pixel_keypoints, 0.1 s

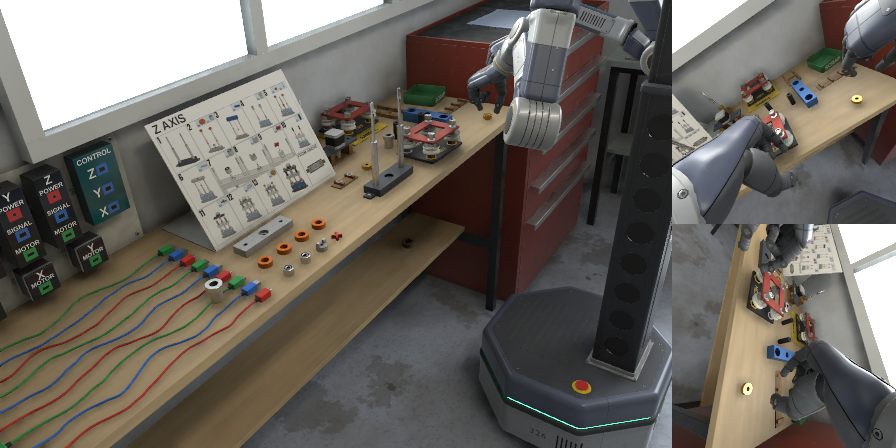R 463 -415 1714, -7 59 80, -94 23 -25, 16, tips 15 25 125, 15 69 125, 6 43 74, -10 40 66, -22 39 60. L 390 -299 1537, 19 77 61, 76 28 -59, 18, tips 15 -24 124, 15 -70 126, 6 -44 74, -10 -40 66, -21 -39 59. Base. Camera 698, -8 -85 -51

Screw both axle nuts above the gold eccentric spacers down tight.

R672230498664281498653284498t500500500i500500500m500500499r500500500l500501500 L647261498655327500644324497t500500500i500500500m500500500r500500500l500500500 B500502500
